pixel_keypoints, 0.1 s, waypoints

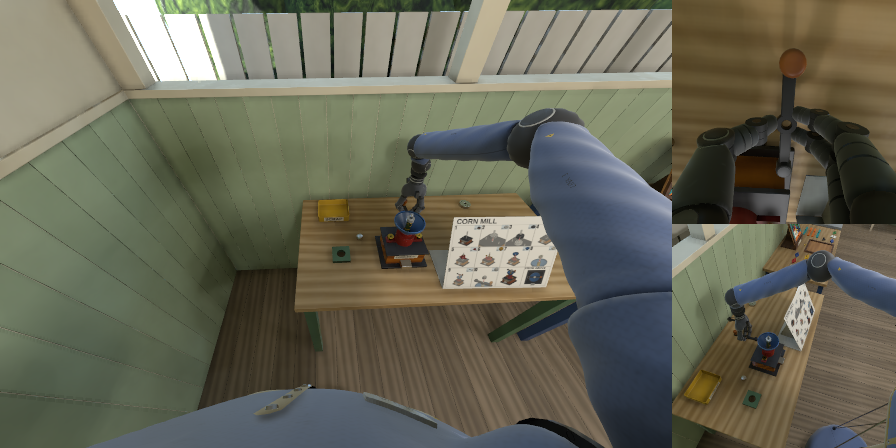R 355 -56 1110, 0 74 67, 100 -3 3, 16, tips 0 -19 176, 15 19 178, -15 19 178. Base. Camera 1614, 0 -67 -74

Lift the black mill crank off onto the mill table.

R575456510568485510572486509t500522490i500482493m500482493 B500501500
